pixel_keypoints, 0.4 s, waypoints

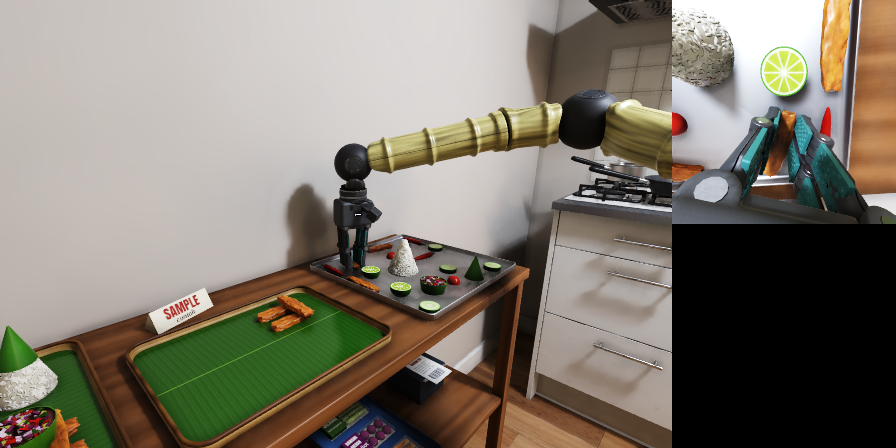R 40 85 899, 0 96 27, -93 10 -35, 20. Camera 1195, 0 -97 -26

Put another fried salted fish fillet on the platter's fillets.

R516459488522531487509533490
